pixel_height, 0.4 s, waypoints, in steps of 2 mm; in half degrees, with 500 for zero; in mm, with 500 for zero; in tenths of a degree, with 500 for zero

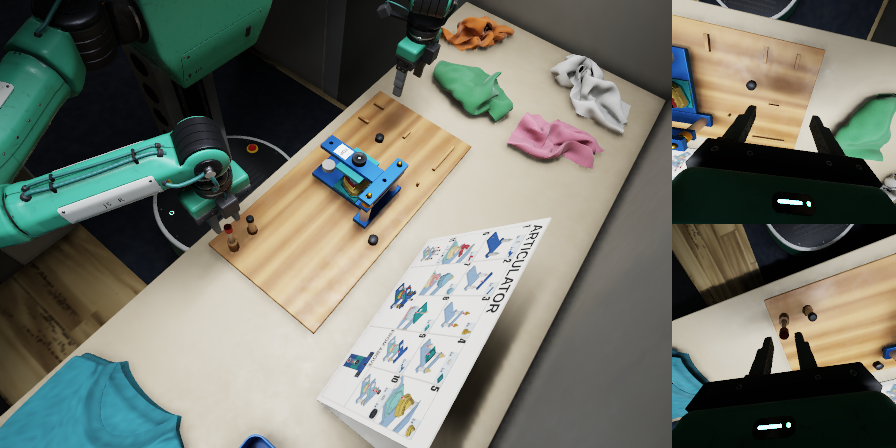R -161 683 386, 0 100 0, 73 0 68, 32. L 220 660 771, 0 100 0, 62 0 79, 80. Base. Camera 1612, 6 87 49, 100 -7 0

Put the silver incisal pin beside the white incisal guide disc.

R227226450499500501500 L407080476 B500500500
